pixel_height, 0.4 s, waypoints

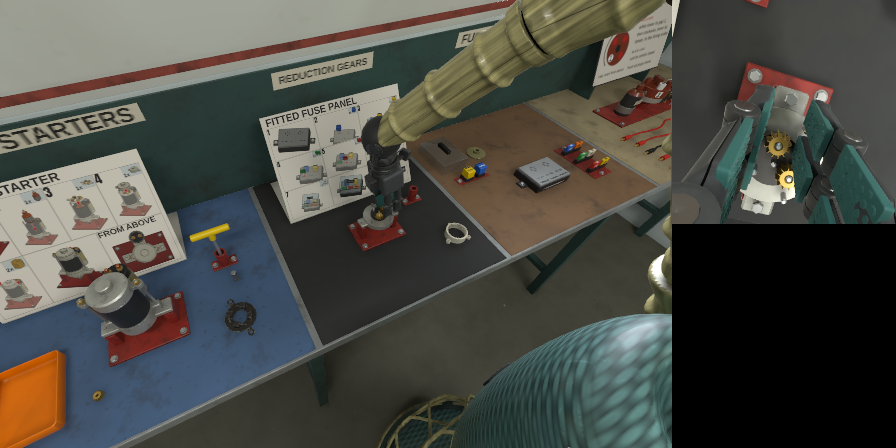R 136 629 595, 19 98 10, 44 1 -90, 26. Camera 730, 0 77 64, 100 1 0

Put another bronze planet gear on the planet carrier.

R388197121500500500500
